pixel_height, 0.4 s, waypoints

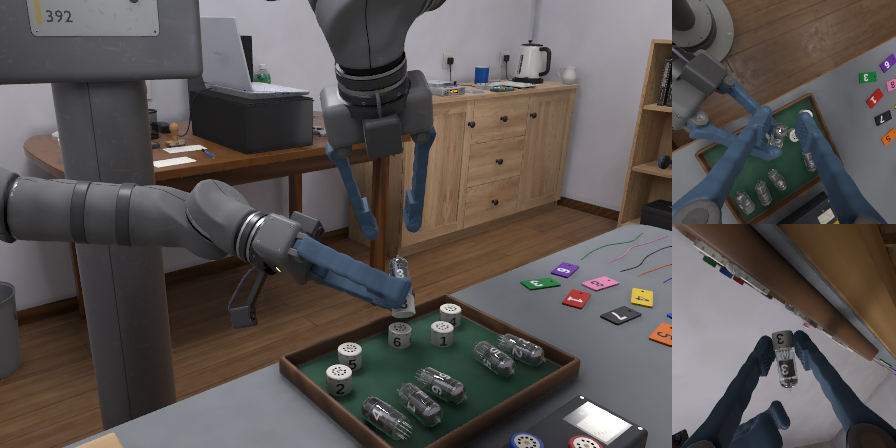R 69 282 562, 87 19 -45, 21 68 70, 24. L 62 206 599, 17 91 38, 98 -19 2, 30. Camera 346, 0 34 94, 100 -1 0

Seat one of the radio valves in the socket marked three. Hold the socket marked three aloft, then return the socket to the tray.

R397311059542507500476 L399236137474483500495
